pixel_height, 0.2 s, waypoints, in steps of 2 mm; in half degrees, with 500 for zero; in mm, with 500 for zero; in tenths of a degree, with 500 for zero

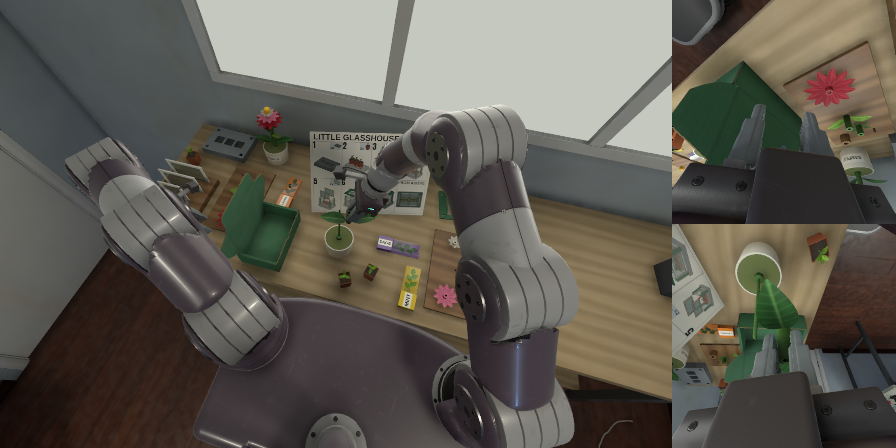R 45 680 420, -34 94 0, 0 0 -100, 15. L -407 805 458, 31 94 16, -47 0 88, 40. Base. Camera 1795, 0 87 50, 100 0 0

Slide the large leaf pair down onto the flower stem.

R348208557500500500495 L203224495 B500500500
